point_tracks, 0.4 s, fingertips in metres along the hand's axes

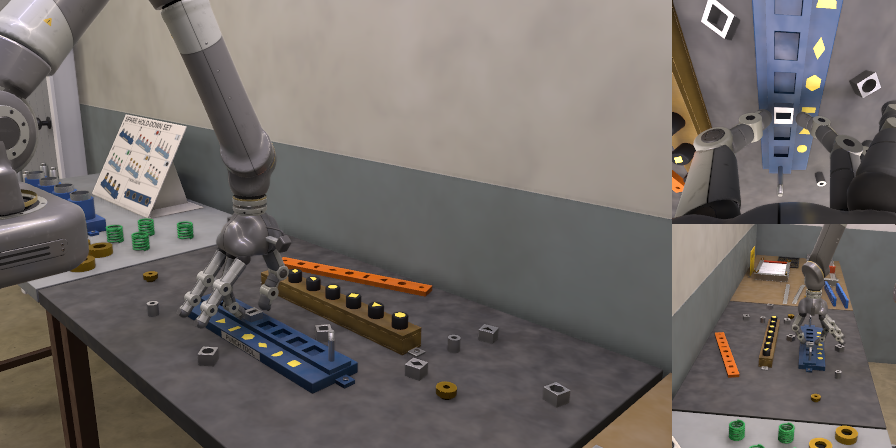R -155 146 1173, -2 96 28, -74 17 -65, 33, tips 0 -29 176, 30 123 158, 0 27 178, -30 122 159. Camera 1382, 0 -96 -29
0: (249.7, 240.2, 1.140)
1: (262.6, 298.6, 1.190)
2: (239.0, 305.9, 1.156)
3 thumb: (0.000, -0.029, 0.176)
4 index: (0.030, 0.123, 0.158)
5 middle: (0.000, 0.027, 0.178)
6 ring: (-0.030, 0.122, 0.159)

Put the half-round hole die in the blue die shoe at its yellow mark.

0: (259.2, 213.4, 1.088)
1: (276.5, 275.6, 1.138)
2: (244.9, 282.6, 1.105)
3 thumb: (0.000, -0.034, 0.176)
4 index: (0.030, 0.125, 0.157)
5 middle: (0.000, 0.032, 0.178)
6 ring: (-0.030, 0.125, 0.157)
